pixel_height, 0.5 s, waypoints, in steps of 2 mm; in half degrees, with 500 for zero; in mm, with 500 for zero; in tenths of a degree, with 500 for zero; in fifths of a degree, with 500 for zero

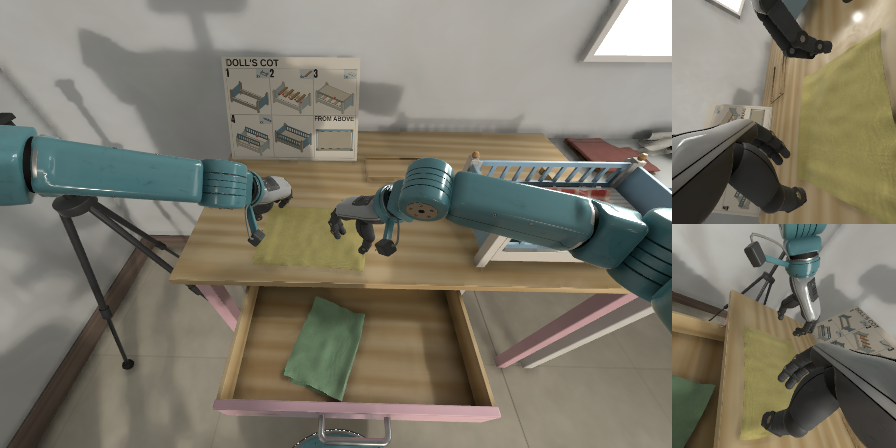R 30 437 340, -4 100 1, -74 -3 67, 46, tips 15 16 124, 21 77 125, 4 77 125. L -153 438 432, -33 89 30, -67 1 -75, 46, tips 15 -17 124, 21 -77 126, 4 -77 125. Base. Head 0 49. Camera 1312, 0 75 66, 100 0 0

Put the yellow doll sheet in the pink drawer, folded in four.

R320238425500440495501t500500500i500500500m500500500 L298201426476560484501t500500500i500500500m500500500
